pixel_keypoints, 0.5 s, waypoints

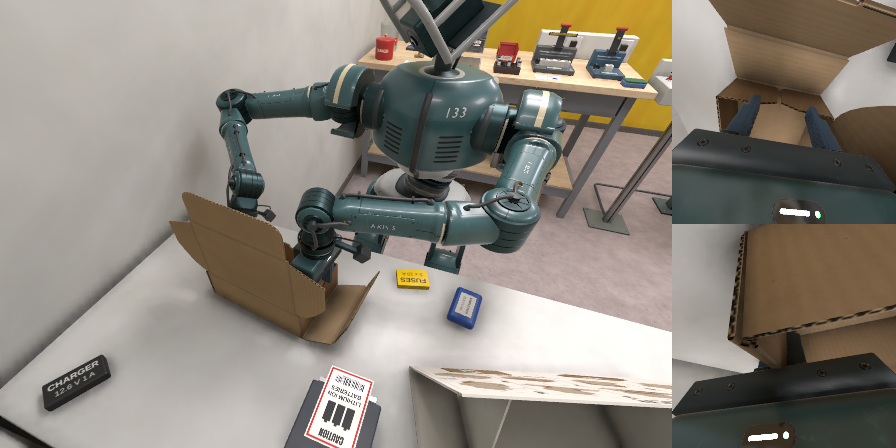R -253 106 784, -24 94 23, 88 32 -36, 9. L -37 135 668, -2 75 66, -48 57 -67, 63. Base. Camera 628, 0 -75 -66

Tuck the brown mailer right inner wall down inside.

R405508527394573525401577528 L480543512473621518491582509 B500500500
